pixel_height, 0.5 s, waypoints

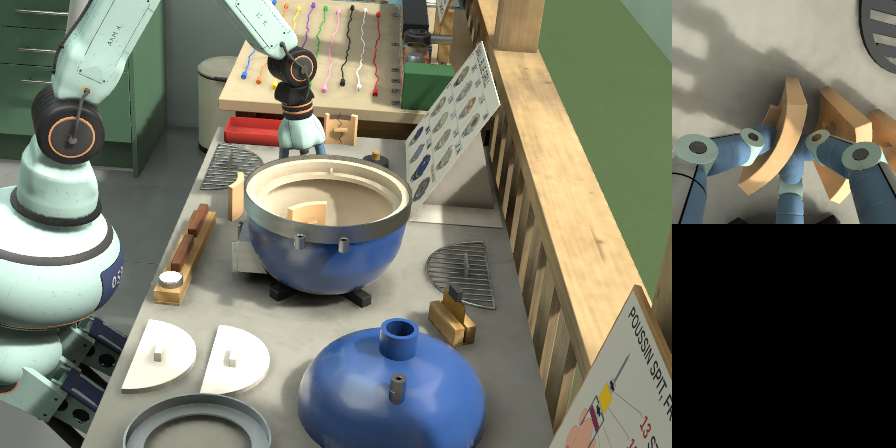R -10 835 1791, 16 99 -1, 92 -15 -37, 4, tips 0 -14 146, 4 7 142, -2 8 141. Base. Camera 901, 3 46 89, 100 -6 0

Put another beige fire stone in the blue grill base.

R307157124500501501527t500532478i473479471m525479473 B500500500
